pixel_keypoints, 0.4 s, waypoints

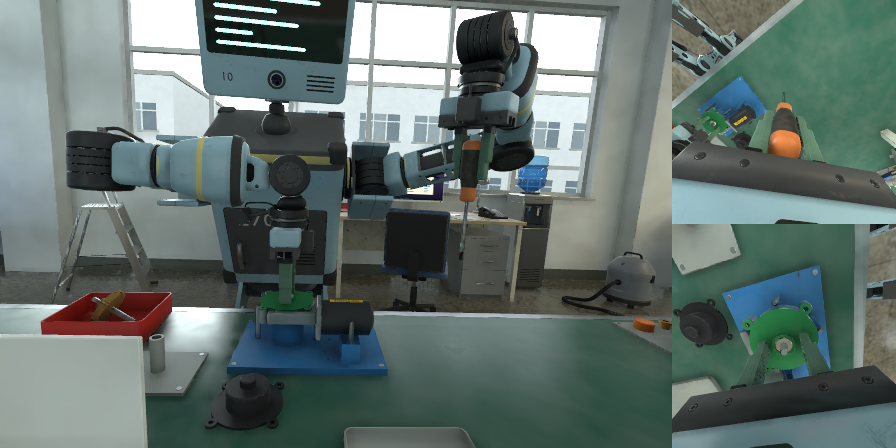R -88 122 615, -4 99 14, -2 -14 99, 44. L 226 -87 570, -5 99 16, 72 14 -68, 29. Base. Camera 318, 4 -99 -15

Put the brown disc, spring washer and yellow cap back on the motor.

R423468466418578460427562473 L641309500638421518626421484 B500500500
